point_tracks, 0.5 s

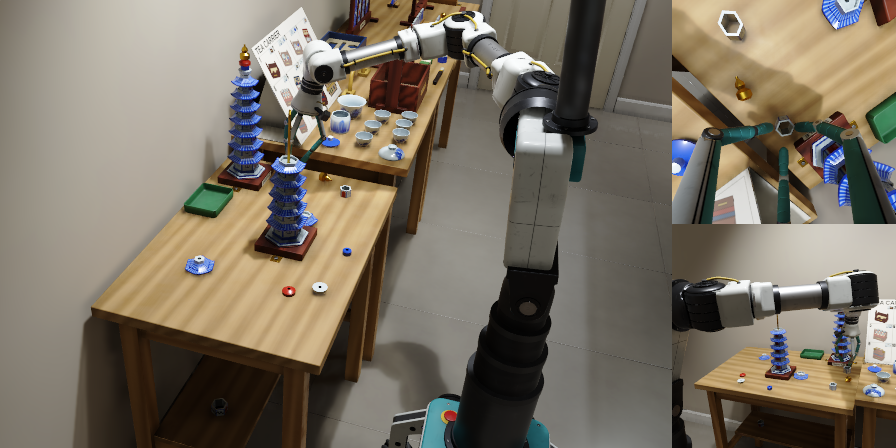R -115 -184 1913, -25 81 52, -96 -14 -23, 39, tips 0 -26 199, 22 13 200, -23 13 199. Base. Camera 979, 6 -83 -55
0: (302.9, 117.6, 1.850)
1: (303.6, 158.2, 1.920)
2: (282.9, 154.7, 1.906)
3: (0.000, -0.026, 0.199)
4: (0.022, 0.013, 0.200)
5: (-0.023, 0.013, 0.199)
base: (0.000, 0.000, 0.000)

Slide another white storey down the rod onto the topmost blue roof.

0: (300.6, 131.1, 1.873)
1: (298.0, 170.1, 1.943)
2: (281.0, 167.9, 1.925)
3: (0.000, -0.021, 0.199)
4: (0.017, 0.010, 0.200)
5: (-0.019, 0.011, 0.199)
